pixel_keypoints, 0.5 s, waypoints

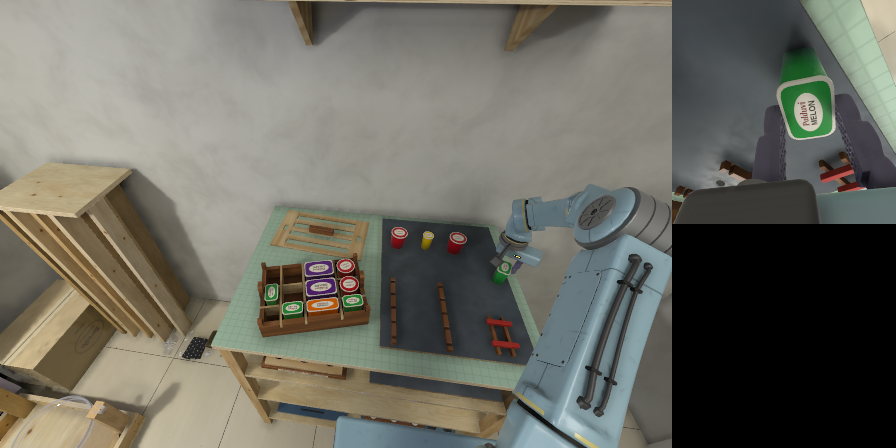R 487 118 856, 0 73 68, 83 38 -41, 34. Camera 740, 0 -73 -68

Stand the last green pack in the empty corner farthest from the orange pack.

R668502468644542469660551474
